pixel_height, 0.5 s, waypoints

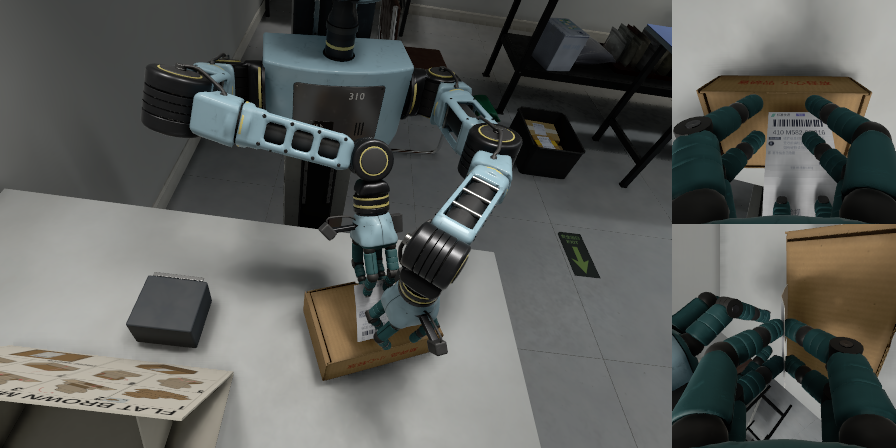R 133 576 366, 17 82 -55, -24 57 78, 0, tips 19 -6 131, 19 5 132, -19 6 130, -19 -6 130. L 172 608 300, 1 100 2, -96 1 -29, 34, tips 18 25 131, 19 -25 131, -19 -25 131, -19 25 131. Base. Camera 770, 8 75 66, 99 -11 0

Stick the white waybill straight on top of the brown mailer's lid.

R375285194500500500500t500509496i500486493m500489494r500509496 L386332162498500500501t500499500i500500500m500500500 B500500500
